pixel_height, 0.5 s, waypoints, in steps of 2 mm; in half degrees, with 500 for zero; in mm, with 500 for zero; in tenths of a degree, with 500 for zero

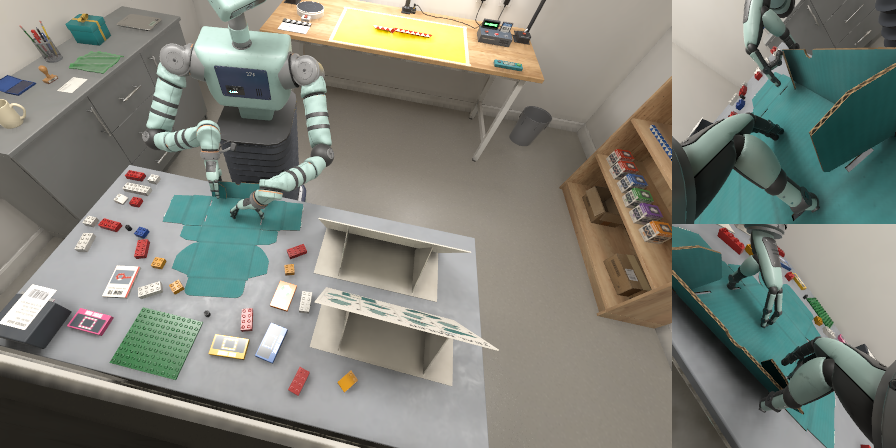R -382 895 768, 0 100 0, 2 0 -100, 32, tips 12 11 107, 15 77 107, 5 34 76. L -260 928 667, -4 100 -1, 100 4 -4, 81, tips 13 11 102, 18 -90 104, 4 -90 105. Base. Camera 1741, 6 82 57, 100 -7 0

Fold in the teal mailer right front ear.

R218188422500500500527t500479496i498512497m500502486 L248217400501500498493t502495501i500501500m499504502 B500500500
